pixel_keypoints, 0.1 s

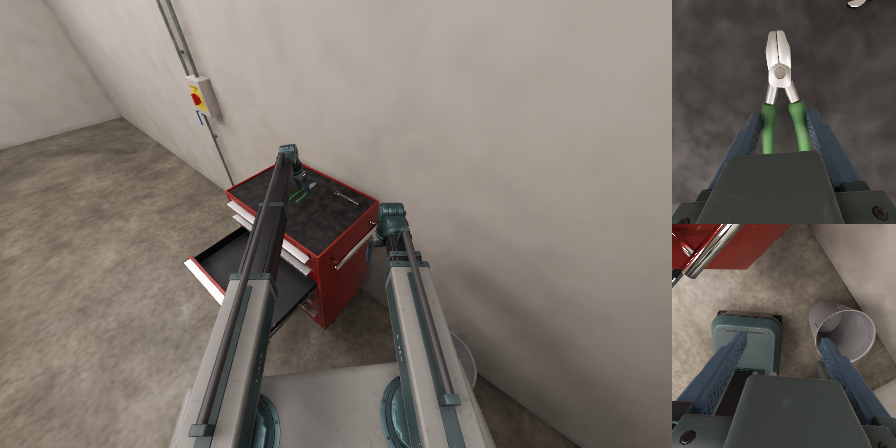R 166 130 842, 1 68 73, 100 -7 6, 80. L -158 -166 1114, 14 52 84, 82 42 -40, 49. Camera 1716, 0 -69 -73

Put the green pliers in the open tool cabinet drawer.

R548520500 L453429477465458481456452477
